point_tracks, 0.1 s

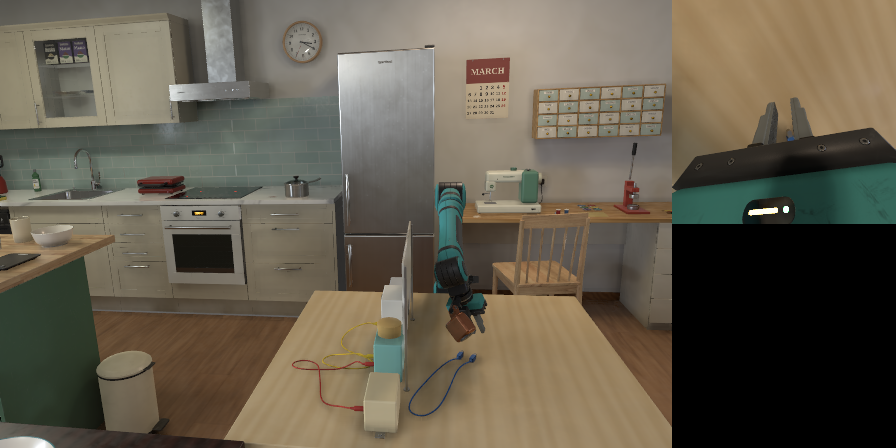R 447 331 1632, 45 83 33, 79 -20 -58, 19. Base. Camera 776, -4 -97 -22
0: (462.6, 298.2, 1.592)
1: (470.7, 328.3, 1.643)
2: (482.5, 327.4, 1.620)
base: (0.000, 0.000, 0.000)

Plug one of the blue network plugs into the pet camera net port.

0: (453.3, 309.0, 1.543)
1: (463.7, 339.8, 1.592)
2: (475.6, 338.4, 1.569)
